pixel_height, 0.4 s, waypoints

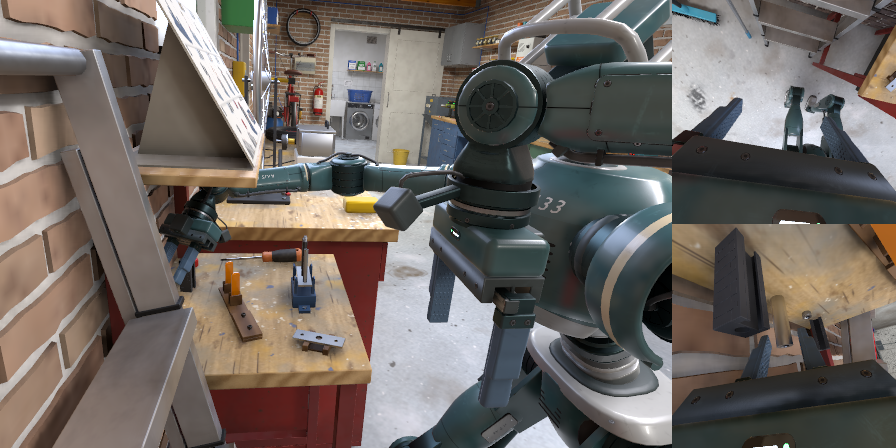R -302 376 751, -27 71 -66, 93 0 -38, 38. L 129 217 329, 0 100 0, -13 0 99, 110. Base. Camera 444, 2 32 95, 100 -6 0

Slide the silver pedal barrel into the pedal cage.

R168274067500500500462 L462345226 B500500500
